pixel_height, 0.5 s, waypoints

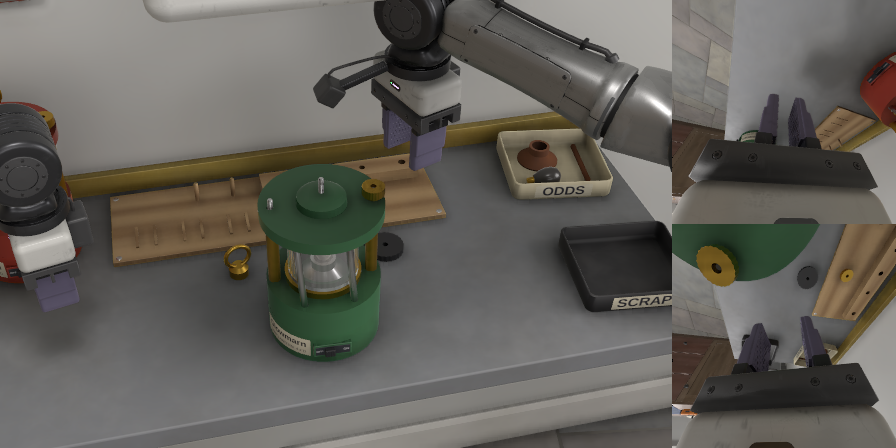R 84 587 821, 0 100 0, -52 0 85, 40. L -295 655 661, 0 100 1, -41 -1 91, 16. Base. Camera 786, 0 65 76, 100 0 0

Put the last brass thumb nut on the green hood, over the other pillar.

R397151135500393500500 L055287131 B500500500
